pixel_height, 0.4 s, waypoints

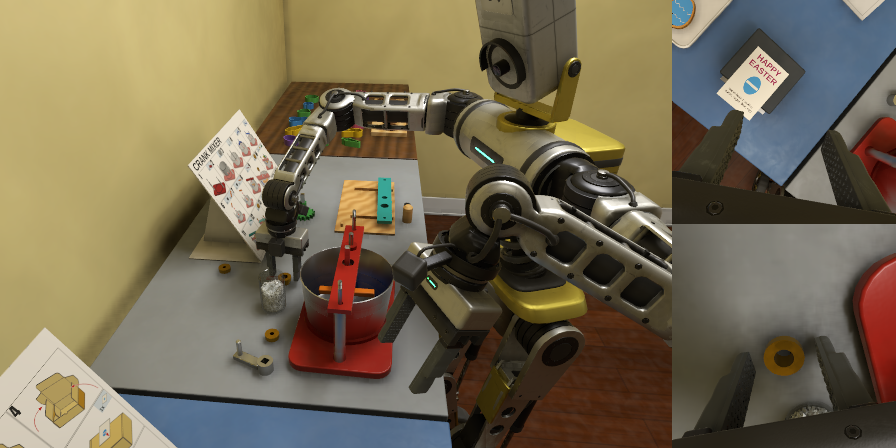R -122 677 901, 0 100 0, 96 0 -28, 50. L 78 406 382, -37 92 -7, -39 -8 92, 64. Base. Camera 705, 0 52 86, 100 0 0

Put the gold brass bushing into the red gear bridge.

R284273024499500500500 L405356300 B500500500
